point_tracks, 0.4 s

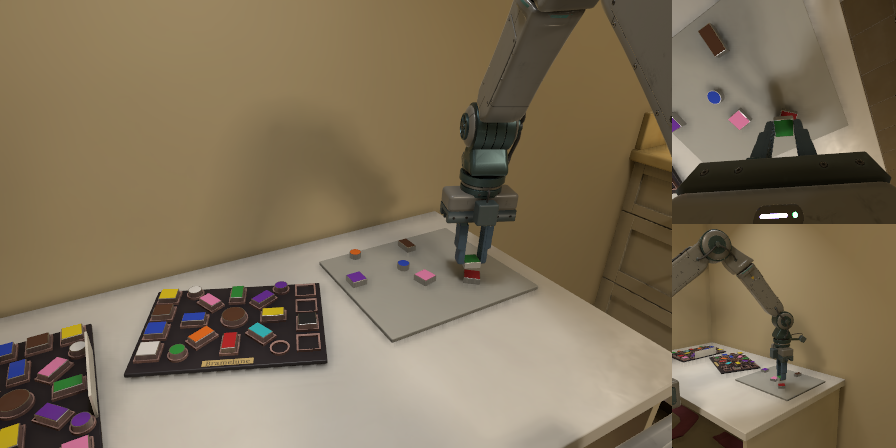R 231 54 811, 0 90 44, 100 -3 6, 27. Base. Camera 469, -1 -89 -45
0: (479.2, 189.1, 0.759)
1: (456.4, 254.7, 0.810)
2: (483.3, 253.8, 0.813)
base: (0.000, 0.000, 0.000)

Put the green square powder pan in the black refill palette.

0: (430.6, 203.1, 0.710)
1: (411.0, 272.1, 0.761)
2: (436.8, 271.1, 0.764)
